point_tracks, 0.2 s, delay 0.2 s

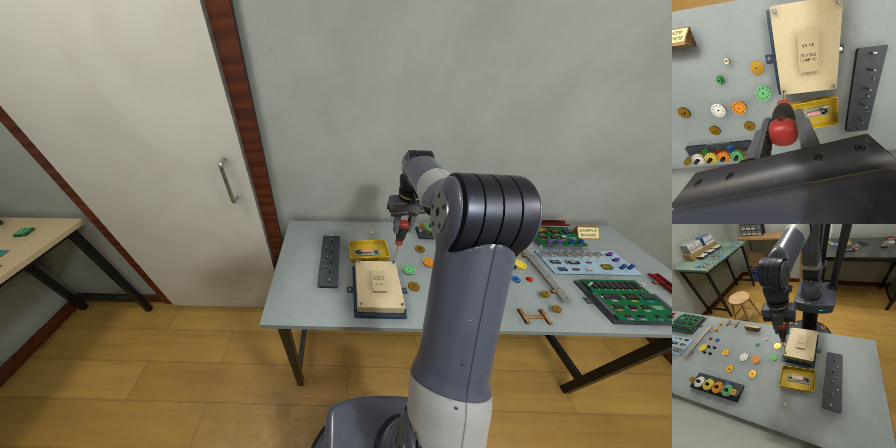R 214 16 726, 1 76 65, -99 10 -10, 33. Base. Camera 1505, 0 -77 -64
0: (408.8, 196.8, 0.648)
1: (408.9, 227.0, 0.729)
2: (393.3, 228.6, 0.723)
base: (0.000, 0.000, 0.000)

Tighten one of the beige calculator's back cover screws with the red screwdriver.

0: (409.2, 195.7, 0.646)
1: (407.7, 226.0, 0.727)
2: (395.1, 227.9, 0.720)
